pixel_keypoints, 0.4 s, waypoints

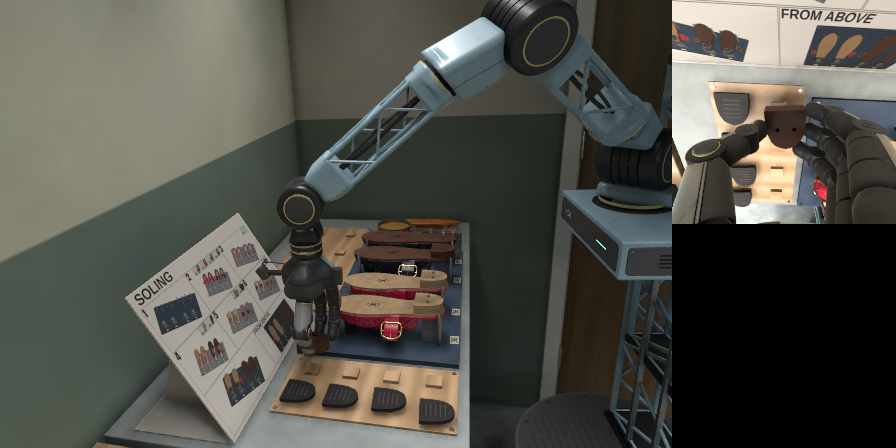R -44 222 990, 6 94 33, 25 -34 91, 45, tips 0 -33 175, 30 35 178, 0 35 178, -30 24 175. Camera 604, -6 -94 -33

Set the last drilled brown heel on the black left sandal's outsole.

R497528540497618546504600531t500520494i500483496m500483496r500497499
